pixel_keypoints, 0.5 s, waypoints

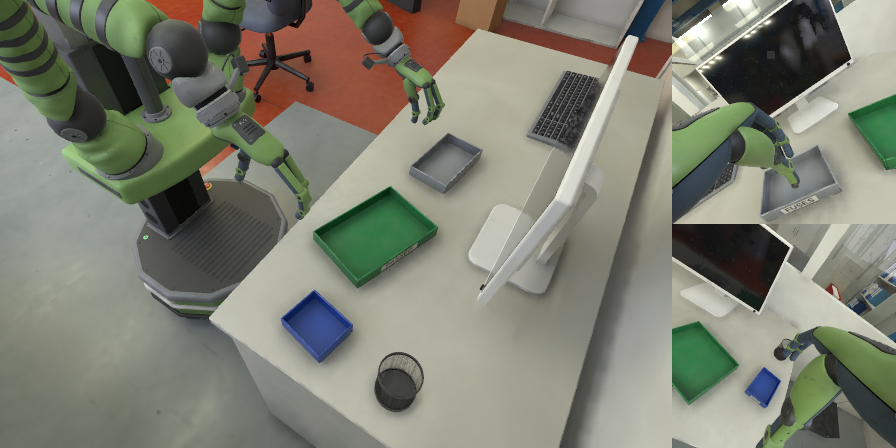R -113 -55 684, 0 62 79, 83 44 -35, 118, tips 15 -28 141, 23 110 144, 6 110 144. L 226 -282 1065, 25 75 61, -72 -28 63, 23, tips 15 -20 147, 23 -57 143, 6 -59 143. Camera 1578, 0 -62 -79

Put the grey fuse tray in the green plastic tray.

R422368501 L586311594590369578599370582t500498500i500497502m500499500
